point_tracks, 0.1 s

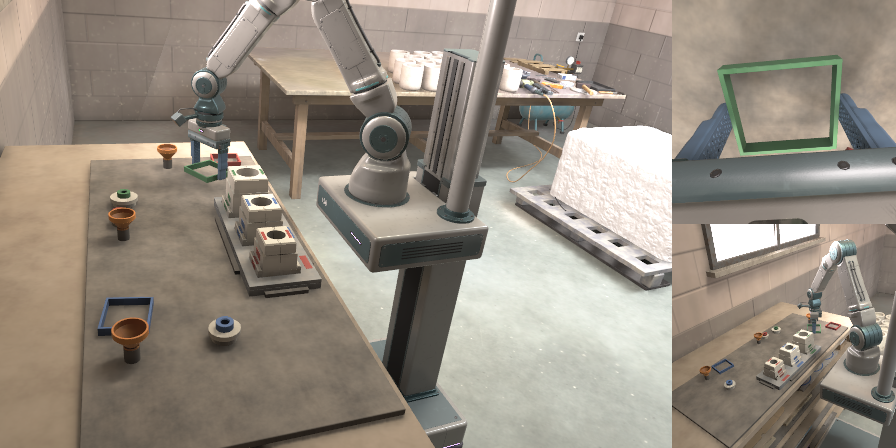R -331 -144 1456, -11 89 45, -76 -36 53, 93. Base. Camera 614, 10 -89 -45
0: (208.1, 122.8, 1.402)
1: (222.0, 174.4, 1.425)
2: (194.0, 160.9, 1.486)
base: (0.000, 0.000, 0.000)

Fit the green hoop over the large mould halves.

0: (211.7, 105.4, 1.362)
1: (224.6, 158.8, 1.385)
2: (198.5, 145.6, 1.447)
